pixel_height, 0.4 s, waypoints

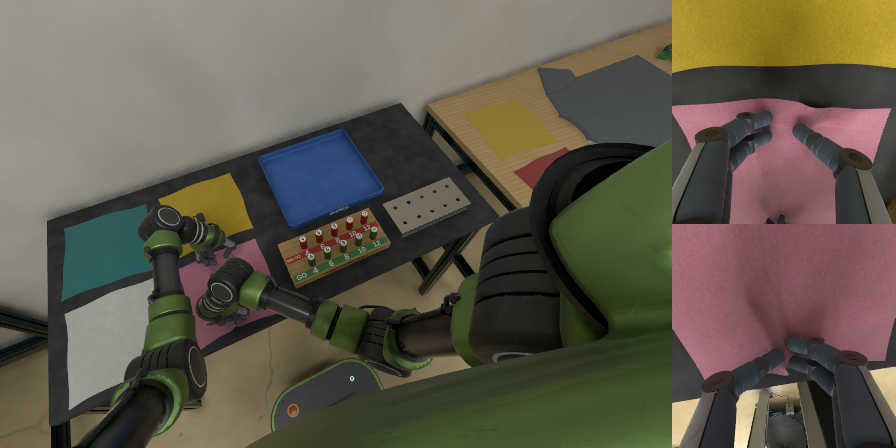R -277 852 204, 3 100 1, 93 -3 35, 3, tips 0 -8 140, 12 12 143, -12 12 143. L -345 849 382, -3 100 -1, 93 3 36, 21, tips 0 18 144, 12 -20 146, -12 -20 146. Base. Camera 866, 0 86 50, 100 0 0

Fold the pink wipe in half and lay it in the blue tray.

R232317014500500501503t500498503i500501502m500500501 L219256016500500500514t500510502i500496501m500496501 B500500500
